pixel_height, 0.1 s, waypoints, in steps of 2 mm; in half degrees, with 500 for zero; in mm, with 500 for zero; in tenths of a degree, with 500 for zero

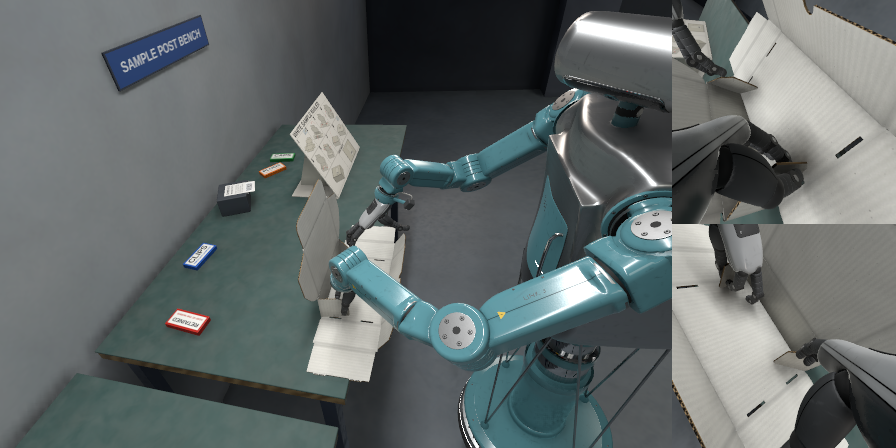R 57 721 837, 25 97 2, -96 25 -9, 96, tips 15 -37 106, 21 130 107, 5 131 108. L -67 774 632, -28 93 -24, -2 -26 -97, 19, tips 25 -48 120, 22 -61 124, 4 -103 126. Base. Camera 1604, -6 61 79, 99 10 0

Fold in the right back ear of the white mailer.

R388227451500490500500t500501500i500500500m500500500 L340317407494499498485t502477486i498518492m501497501 B500500500
